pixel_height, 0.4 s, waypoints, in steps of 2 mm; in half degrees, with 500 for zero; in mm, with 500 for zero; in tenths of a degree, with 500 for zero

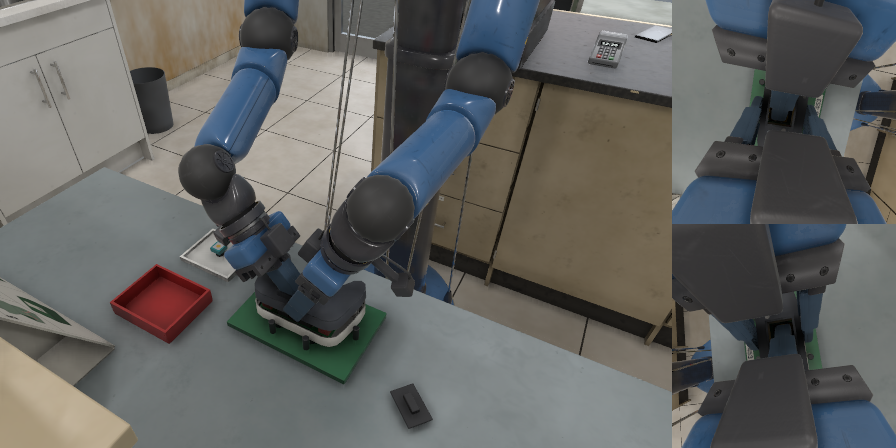R -51 537 476, 55 77 -32, -49 -1 -87, 0. L -42 531 477, -41 88 22, 49 1 87, 59. Base. Camera 1472, 0 64 77, 100 0 0

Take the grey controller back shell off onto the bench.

R299291473502501501501 L306295470500501500490 B500500500
